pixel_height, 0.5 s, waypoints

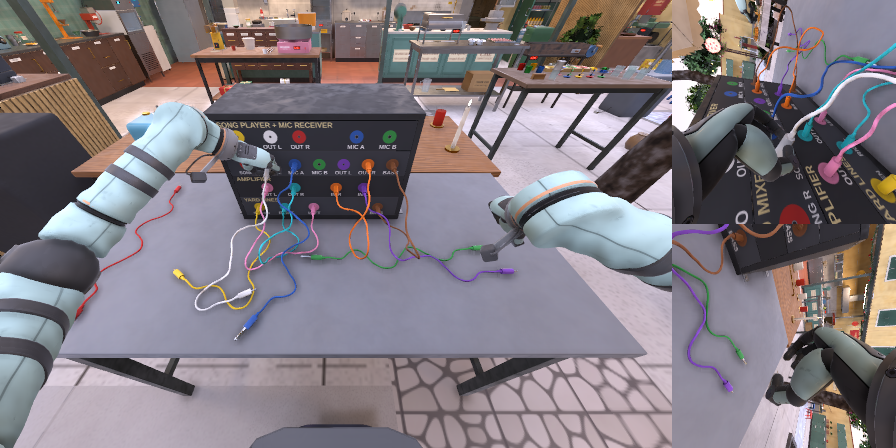R 334 323 299, 53 85 7, -3 -6 100, 14, tips 14 21 91, 14 58 91, 5 37 62. L -173 321 494, 4 86 51, -100 5 0, 3, tips 14 -28 90, 15 -48 92, 5 -38 52. Base. Head 0 35. Camera 520, 0 71 70, 100 0 0

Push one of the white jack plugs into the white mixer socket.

R505230197500500500501t500500500i500499500m500500500 L269174194491500500497t504481490i504518486m500500500 B500500500 E499500
